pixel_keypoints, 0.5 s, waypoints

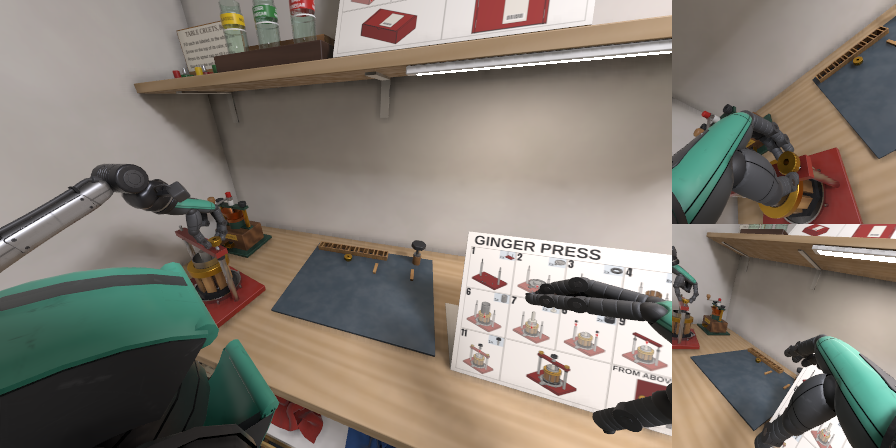R 257 140 245, -44 49 76, -15 -87 47, 96, tips 15 -12 123, 21 106 124, 4 106 125, -13 107 122, -28 104 102. L -309 39 564, 7 86 50, -33 49 -80, 22, tips 15 -29 124, 24 -66 125, 6 -65 125, -10 -43 56, -22 -42 51. Base. Head 46 26. Camera 526, -5 -87 -48

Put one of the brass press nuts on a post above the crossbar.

R900677501 L360462509375531519382522497t502486496i498508498m500506498r499500500l500500500 E499500
